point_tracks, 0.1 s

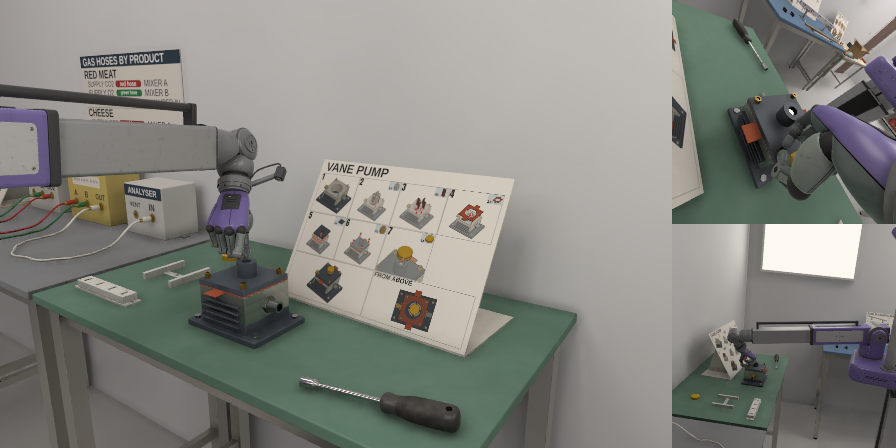R -176 74 1008, 5 95 31, -4 32 -95, 0, tips 18 38 104, 19 56 103, 7 32 70, -8 28 65, -17 31 57. Base. Camera 1235, -1 -97 -25
0: (235.2, 200.9, 0.971)
1: (243.0, 260.0, 1.018)
2: (240.8, 264.1, 0.999)
3: (0.018, 0.038, 0.104)
4: (0.019, 0.056, 0.103)
5: (0.007, 0.032, 0.070)
6: (-0.008, 0.028, 0.065)
7: (-0.017, 0.031, 0.057)
base: (0.000, 0.000, 0.000)

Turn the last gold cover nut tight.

0: (237.7, 201.5, 0.974)
1: (241.3, 261.6, 1.016)
2: (242.5, 265.1, 0.998)
3: (0.018, 0.036, 0.104)
4: (0.019, 0.058, 0.104)
5: (0.007, 0.032, 0.071)
6: (-0.008, 0.028, 0.064)
